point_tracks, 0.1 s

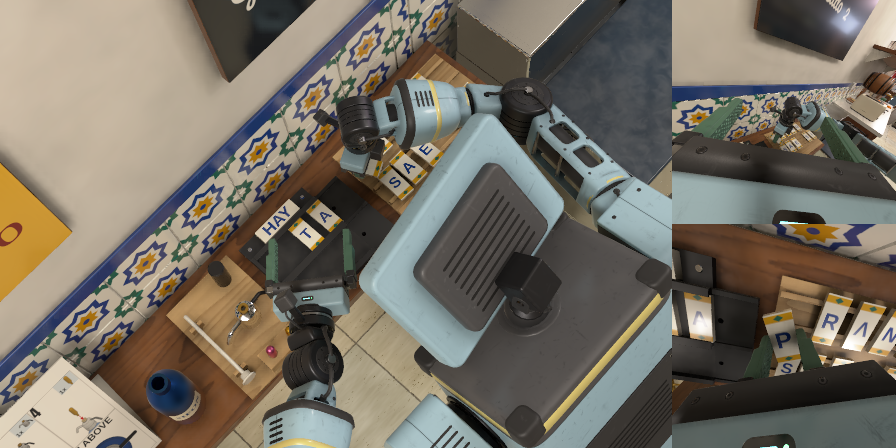R 54 -121 2015, 7 32 94, 30 -91 28, 34. L -41 30 1591, -3 -88 47, 97 -13 -18, 110. Base. Camera 1887, -12 -35 -93
0: (359.0, 138.8, 1.902)
1: (358.1, 174.6, 2.007)
2: (366.0, 150.7, 2.023)
10: (310.6, 311.8, 1.535)
11: (349.0, 236.6, 1.580)
12: (269.6, 247.3, 1.603)
base: (0.000, 0.000, 0.000)

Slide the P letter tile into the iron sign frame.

0: (350.0, 152.8, 1.896)
1: (346.6, 183.8, 2.005)
2: (359.4, 167.0, 2.014)
10: (310.5, 312.1, 1.535)
11: (348.9, 236.9, 1.580)
12: (269.5, 247.5, 1.604)
